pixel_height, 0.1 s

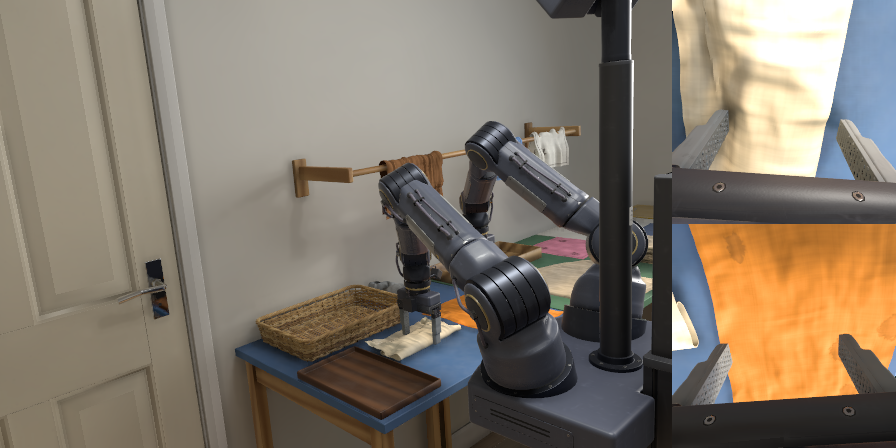R 361 517 1592, 0 100 0, 78 0 63, 92. L 169 606 1434, 0 100 0, 66 0 -75, 94. Base. Camera 631, -2 20 98, 100 9 0

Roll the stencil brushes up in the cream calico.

R477277113500500500500 L420335021500500500500 B500500500
